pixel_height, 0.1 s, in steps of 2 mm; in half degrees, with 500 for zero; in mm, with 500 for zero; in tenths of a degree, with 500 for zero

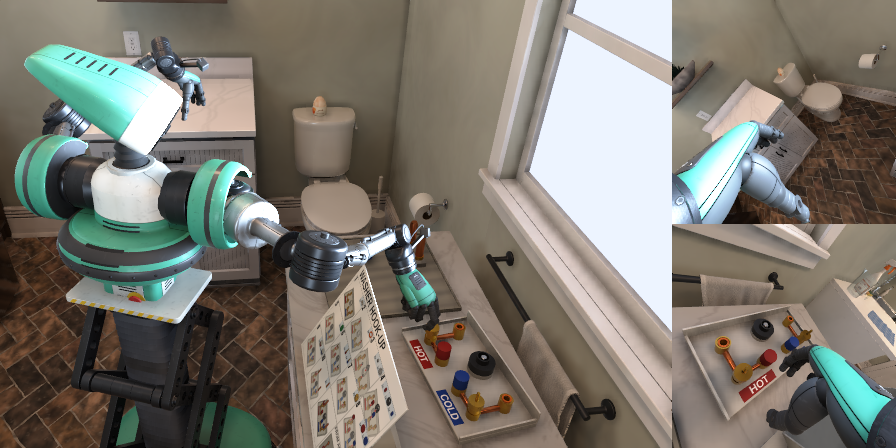R 245 945 1005, -3 100 9, 68 9 -73, 57, tips 15 11 124, 24 84 125, 6 83 125, -10 41 66, -22 39 59. L -394 647 1535, 0 100 0, -22 0 -97, 96, tips 15 12 123, 21 -106 124, 4 -106 125, -13 -107 122, -28 -104 102. Base. Camera 1884, 3 56 83, 100 -4 0

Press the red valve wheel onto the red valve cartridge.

R402302466497475498501t500500500i500500500m500500500r500500500l500500500 L192108619 B500500500
